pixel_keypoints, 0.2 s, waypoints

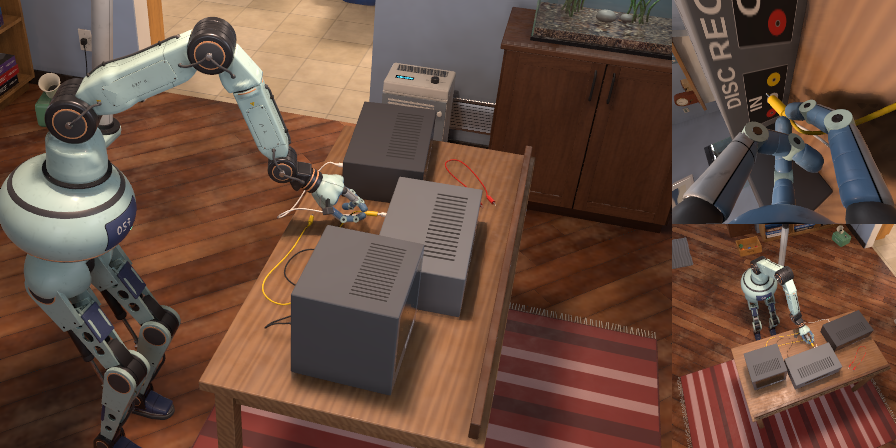R 71 -34 2171, 81 45 38, -52 25 82, 15, tips 0 28 100, 10 5 144, -7 3 143. Base. Camera 1307, 3 -81 -58

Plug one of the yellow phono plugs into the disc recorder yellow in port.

R491457505530488508527492502t500500500i492500497m509499496 B500500500
